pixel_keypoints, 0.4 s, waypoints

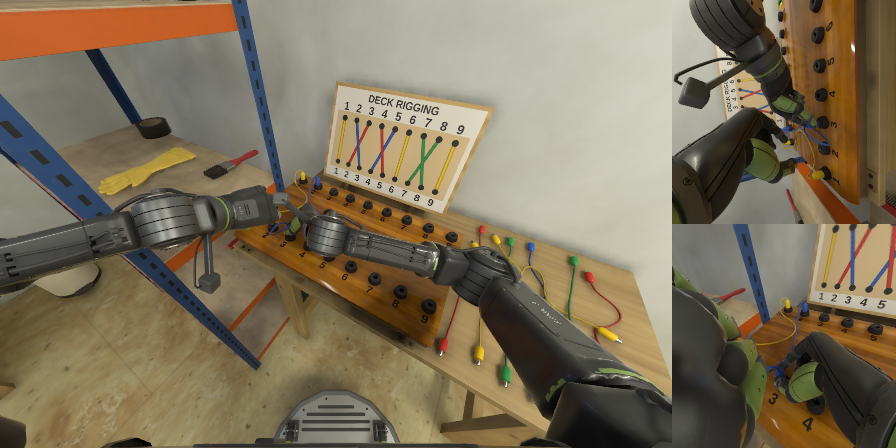R -123 10 596, -65 37 66, 27 -70 66, 1, tips 15 35 123, 16 59 125, 7 43 69, -10 40 61, -21 39 55. L -171 -19 517, -24 -3 97, -94 24 -23, 15, tips 15 -26 124, 15 -68 126, 6 -43 74, -10 -40 66, -21 -39 59. Base. Head 0 46. Camera 526, 0 -70 -72

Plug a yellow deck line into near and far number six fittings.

R481479516453510515455505506t504533483i506465480m500500496r500501497l500500498 L420486500420488502432484499t500500500i500500500m500500500r500500500l500500500 B500500500
